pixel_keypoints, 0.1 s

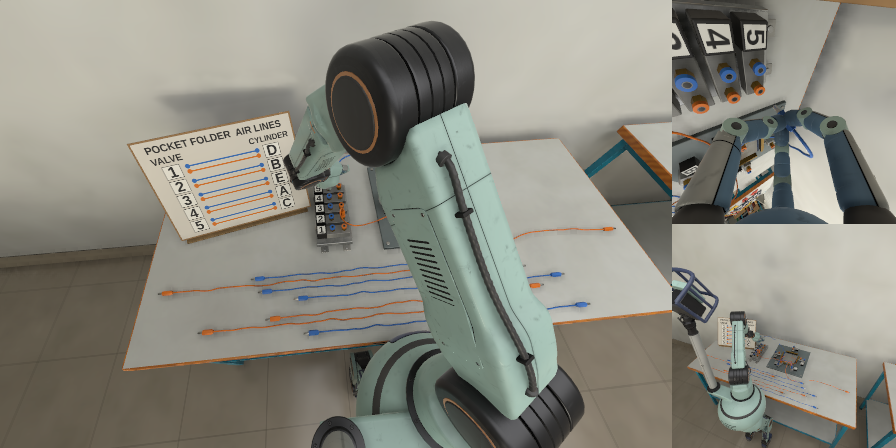R -1 -160 802, 27 -16 95, 26 -94 -23, 1, tips 0 -5 142, 10 3 144, -10 2 144. Base. Head -5 60. Camera 1551, 0 -50 -87

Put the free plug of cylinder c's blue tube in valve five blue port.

R477433526490433519491427521t500506496i484494490m517496491 B500500500
